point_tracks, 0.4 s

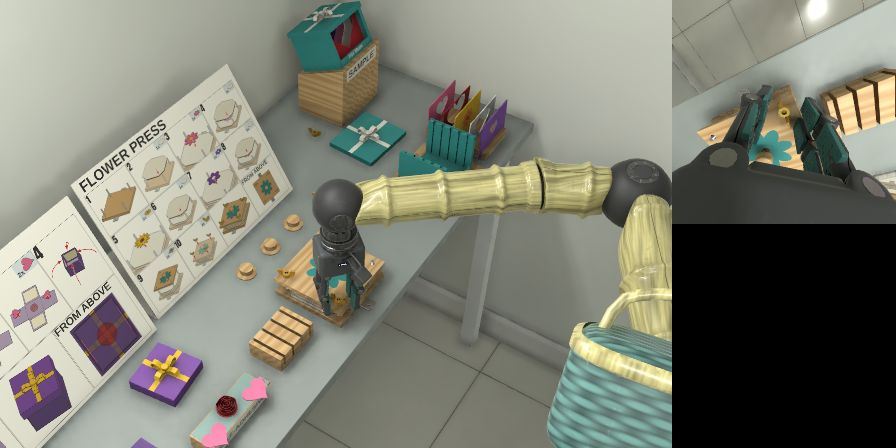R 5 130 1652, 0 69 72, -96 20 -19, 40. Base. Camera 2143, 0 -69 -72
0: (337.6, 250.4, 1.566)
1: (353.6, 291.7, 1.658)
2: (321.7, 298.8, 1.647)
base: (0.000, 0.000, 0.000)

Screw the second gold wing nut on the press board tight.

0: (336.8, 250.4, 1.566)
1: (342.8, 294.0, 1.654)
2: (332.1, 296.5, 1.650)
